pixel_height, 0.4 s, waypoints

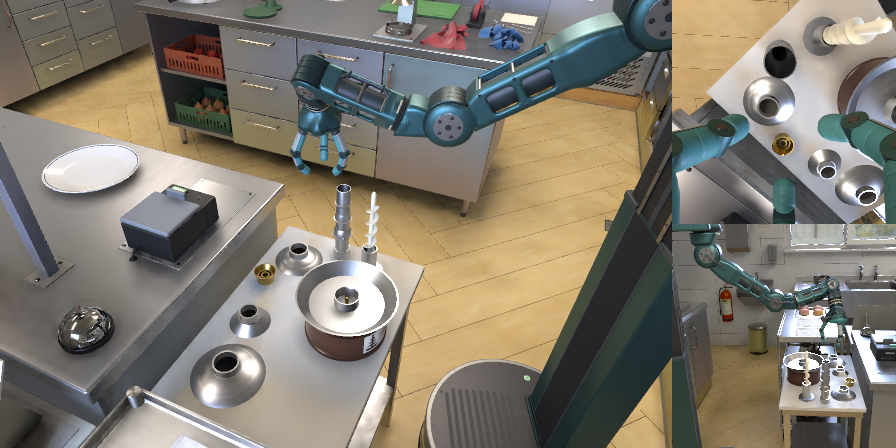R -22 584 948, 5 100 -1, -9 0 -100, 59, tips 0 -38 152, 33 19 152, -33 19 152. Base. Camera 881, 1 62 78, 100 -2 0

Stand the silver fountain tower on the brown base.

R343173255500485506501t500500500i501501500m500500500 B500500500
